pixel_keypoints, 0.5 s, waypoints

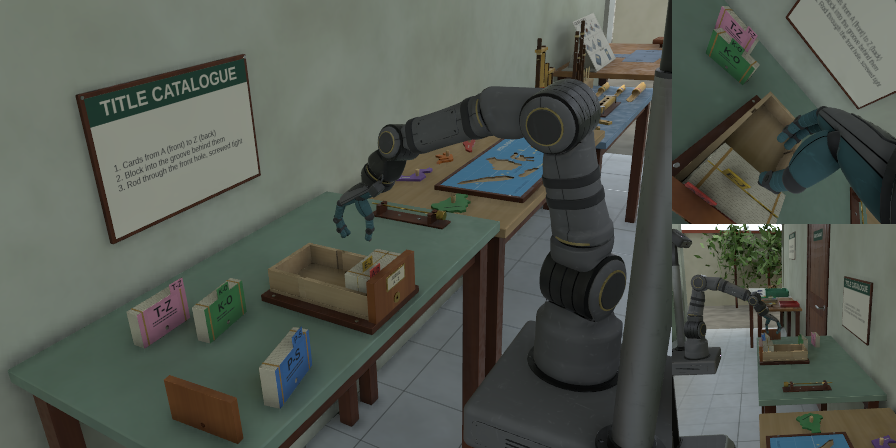R 40 19 1253, 11 92 37, -82 -13 56, 41, tips 13 12 104, 18 66 105, 4 66 105. Base. Camera 677, -7 -92 -39

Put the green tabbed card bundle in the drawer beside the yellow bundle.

R426461467431551488402529477t500499500i500501500m500501500 B500500500
